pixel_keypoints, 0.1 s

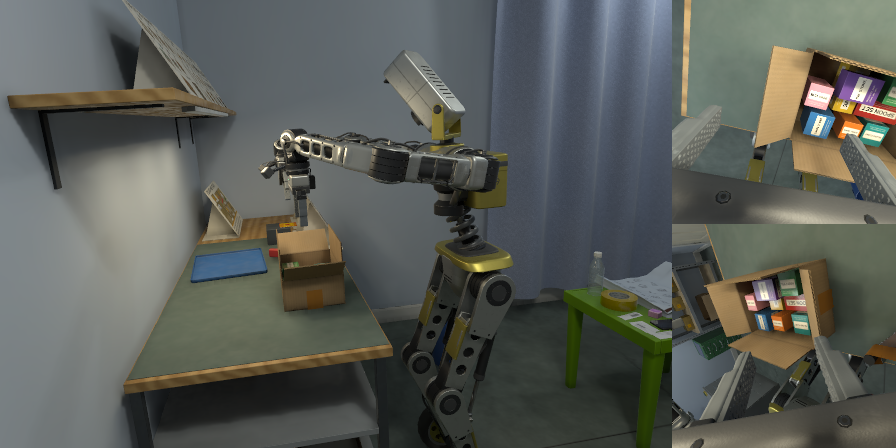R -178 -119 1645, 17 84 -51, -9 53 84, 55. L -96 -19 1229, 6 97 23, -19 -22 96, 110. Base. Camera 556, -6 -97 -23

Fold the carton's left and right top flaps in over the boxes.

R447413499451441499451459499 L461424499462482499467496499 B499500486
